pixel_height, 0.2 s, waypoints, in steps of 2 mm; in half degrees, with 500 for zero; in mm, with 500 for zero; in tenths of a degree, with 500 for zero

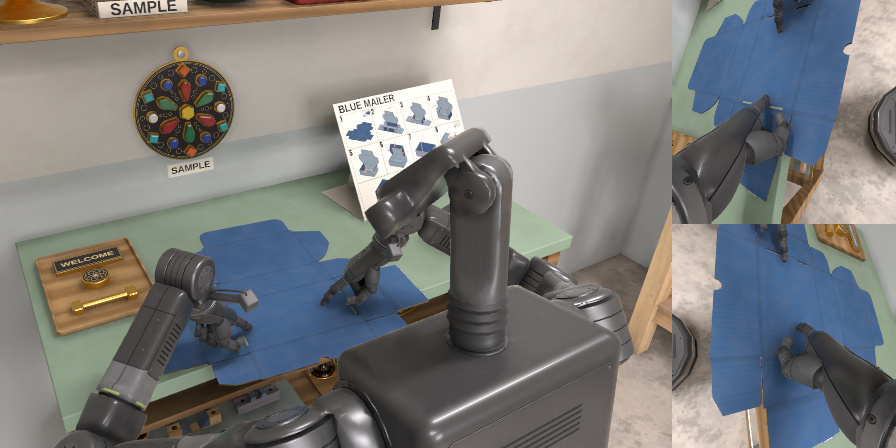R 97 757 974, 26 96 -5, -95 27 17, 0, tips 39 83 86, 23 141 99, 5 40 64, -10 37 58, -21 37 55. L -184 761 801, -9 96 -27, -31 -29 -91, 0, tips 39 -83 86, 25 -149 89, 5 -40 64, -10 -37 59, -21 -38 54. Base. Camera 1569, 2 51 86, 100 -4 0

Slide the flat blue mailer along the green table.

R368311403499499495501t500500499i506501499m500500500r500500500l500500500 L210369403497500501500t500500500i504513516m500501500r500500500l501500500 B500500500
